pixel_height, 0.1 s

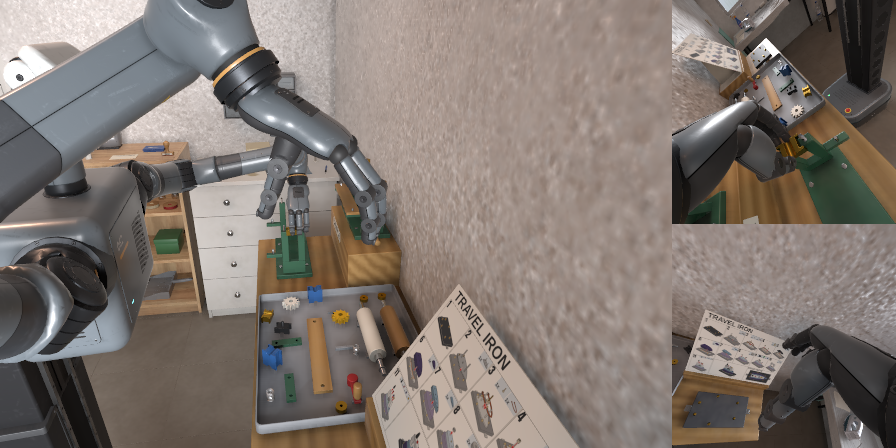R -18 186 405, 0 100 0, 98 0 -21, 96, tips 17 -13 122, 29 106 123, 6 107 125, -18 107 121. L -126 595 1189, -2 99 11, -17 -11 98, 22, tips 17 -29 123, 25 -67 125, 6 -67 125, -14 -63 121. Base. Camera 775, 0 44 90, 100 -1 0

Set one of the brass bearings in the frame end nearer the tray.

R317212589t500500500r500500500 L294233156500500500485t501492498i500506498m500504499r500500500
